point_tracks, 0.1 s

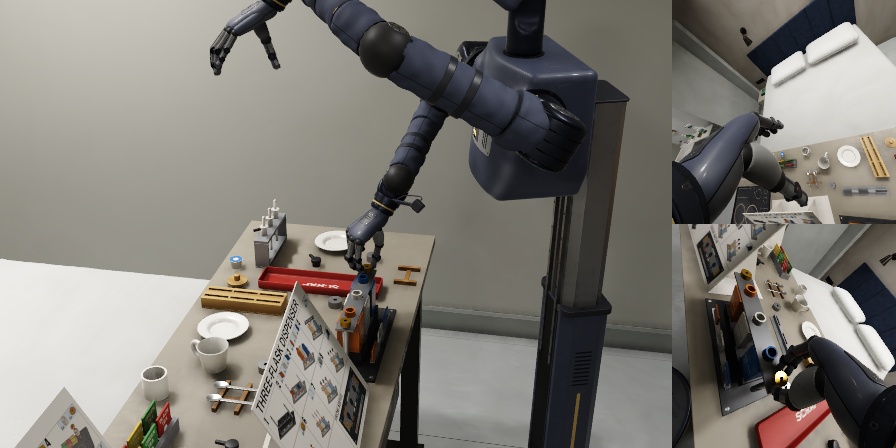R 74 100 2130, 3 90 45, -84 26 -47, 21, tips 15 28 124, 23 64 125, 6 65 125, -10 40 66, -21 39 60. L -181 -321 1787, 2 89 45, 99 -8 11, 96, tips 15 12 123, 21 -106 124, 4 -106 125, -13 -107 122, -28 -104 102. Base. Camera 1183, -2 -89 -45
0: (365.3, 220.0, 2.076)
1: (372.8, 262.2, 2.139)
2: (358.7, 267.0, 2.120)
3: (0.015, 0.028, 0.124)
4: (0.023, 0.064, 0.125)
5: (0.006, 0.065, 0.125)
6: (-0.010, 0.040, 0.066)
7: (-0.021, 0.039, 0.060)
10: (241.8, 4.8, 1.734)
11: (274.4, 62.8, 1.793)
12: (217.0, 66.0, 1.781)
13: (0.015, 0.012, 0.123)
14: (0.021, -0.106, 0.124)
15: (0.004, -0.106, 0.125)
16: (-0.013, -0.107, 0.122)
17: (-0.028, -0.104, 0.102)
base: (0.000, 0.000, 0.000)

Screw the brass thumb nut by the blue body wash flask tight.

0: (365.1, 219.7, 2.076)
1: (370.1, 263.1, 2.134)
2: (361.1, 265.5, 2.125)
3: (0.015, 0.032, 0.124)
4: (0.023, 0.062, 0.125)
5: (0.007, 0.062, 0.125)
7: (-0.021, 0.039, 0.059)
10: (242.3, 4.8, 1.734)
11: (274.9, 62.7, 1.793)
12: (217.5, 65.9, 1.781)
